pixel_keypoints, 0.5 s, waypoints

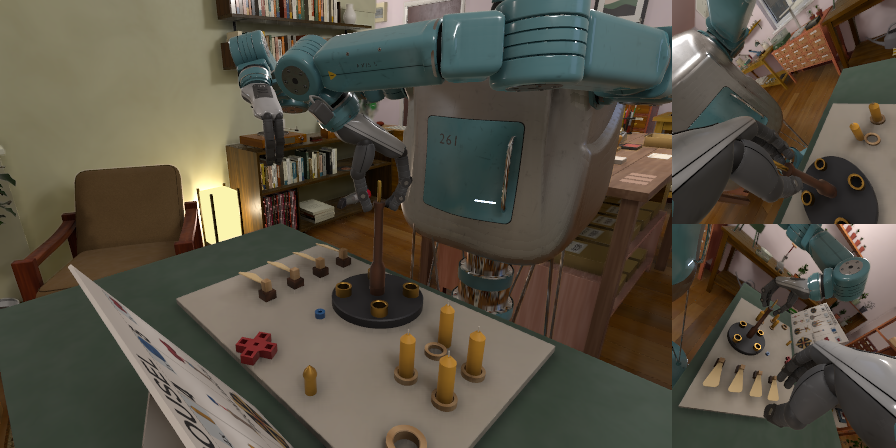R -124 -135 784, 2 93 35, 30 33 -89, 35, tips 15 22 124, 21 72 125, 4 72 125. L 68 -35 618, 2 94 35, -97 11 -23, 26, tips 15 -26 125, 23 -67 125, 6 -67 126. Base. Camera 382, -2 -93 -36

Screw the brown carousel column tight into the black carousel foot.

R432302500434393503439402497t500499500i500500500m500500500 L544349500540472476546459524t500500500i500500500m500500500 B500500500
